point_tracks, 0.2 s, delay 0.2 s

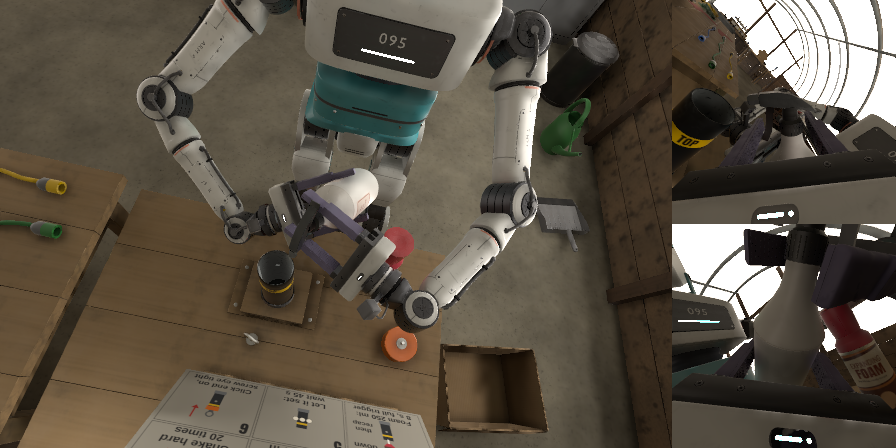R 40 -58 720, 95 -25 -20, 30 92 24, 85. L -62 -17 637, -75 -63 17, 43 -68 -59, 76. Base. Camera 845, 13 -40 -91
0: (299.9, 209.9, 0.744)
1: (347.4, 169.7, 0.707)
2: (362.1, 218.5, 0.733)
10: (351.5, 257.1, 0.616)
11: (310.8, 194.2, 0.608)
12: (290.7, 231.3, 0.665)
base: (0.000, 0.000, 0.000)

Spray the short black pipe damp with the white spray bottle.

0: (300.1, 209.7, 0.744)
1: (348.0, 170.8, 0.707)
2: (361.9, 217.0, 0.732)
10: (351.3, 257.0, 0.616)
11: (306.4, 201.9, 0.620)
12: (294.3, 224.3, 0.654)
